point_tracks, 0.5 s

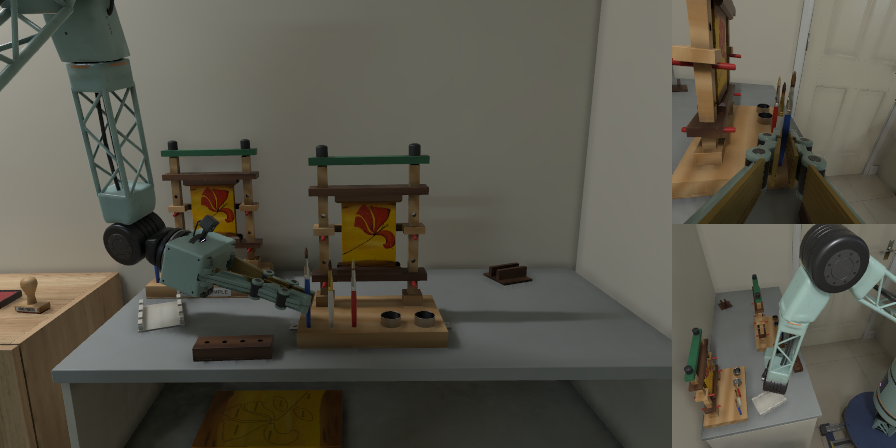R -64 131 856, 93 32 -20, -28 22 -94, 8. Base. Camera 402, -2 -97 -23
0: (237.6, 274.7, 0.880)
1: (301.1, 294.9, 0.869)
2: (295.6, 300.7, 0.843)
base: (0.000, 0.000, 0.000)

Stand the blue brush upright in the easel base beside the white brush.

0: (237.8, 281.1, 0.883)
1: (300.3, 302.2, 0.869)
2: (296.3, 306.6, 0.850)
